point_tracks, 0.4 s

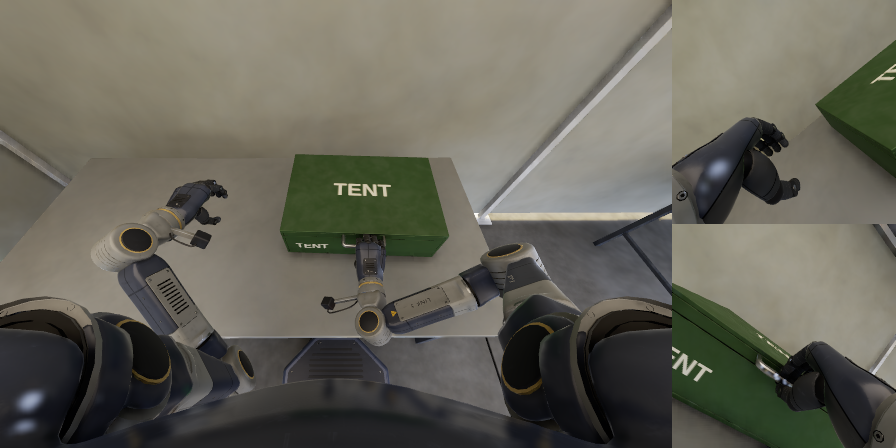R 73 66 660, 2 -20 98, 2 -98 -20, 0, tips 15 43 123, 21 54 124, 4 53 123, -12 56 121, -28 60 110. L -308 -45 590, 6 12 99, -13 99 -12, 50, tips 14 -14 124, 21 -79 125, 4 -80 125, -13 -80 122, -28 -81 109. Base. Head 0 57. Camera 718, 0 -54 -84
0: (364.1, 260.2, 0.542)
1: (359.7, 248.6, 0.662)
2: (360.0, 242.0, 0.658)
3: (0.015, 0.043, 0.123)
4: (0.021, 0.054, 0.124)
5: (0.004, 0.053, 0.123)
6: (-0.012, 0.056, 0.121)
7: (-0.028, 0.060, 0.110)
10: (185.2, 194.5, 0.471)
11: (215.6, 218.9, 0.586)
12: (220.6, 193.0, 0.594)
13: (0.014, -0.014, 0.124)
14: (0.021, -0.079, 0.125)
15: (0.004, -0.080, 0.125)
16: (-0.013, -0.080, 0.122)
17: (-0.028, -0.081, 0.109)
base: (0.000, 0.000, 0.000)
head: (0.000, 0.996)

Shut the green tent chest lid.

0: (364.3, 261.1, 0.542)
1: (359.7, 249.5, 0.662)
2: (360.0, 243.0, 0.658)
3: (0.015, 0.041, 0.123)
4: (0.021, 0.056, 0.124)
5: (0.004, 0.056, 0.124)
6: (-0.012, 0.058, 0.121)
7: (-0.028, 0.062, 0.110)
10: (185.3, 194.5, 0.470)
11: (215.7, 219.0, 0.585)
12: (220.7, 193.0, 0.593)
13: (0.015, -0.015, 0.124)
14: (0.021, -0.078, 0.125)
15: (0.004, -0.079, 0.125)
head: (0.003, 0.994)
